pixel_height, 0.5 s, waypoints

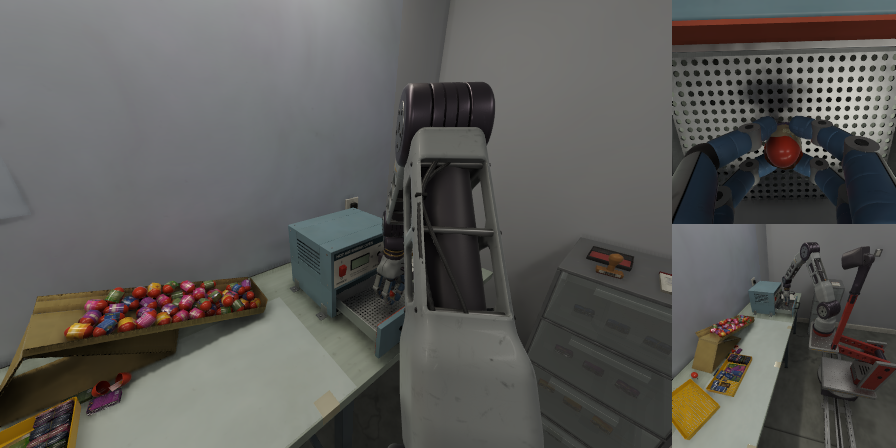R 172 512 628, 0 100 -1, -79 0 -62, 10, tips 19 -13 145, 18 13 145, -18 12 145, -18 -13 145. Base. Camera 591, 0 38 92, 100 0 0

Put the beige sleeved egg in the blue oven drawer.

R388299066500500500490t500505498i501491497m501491496r501508497 B500500500
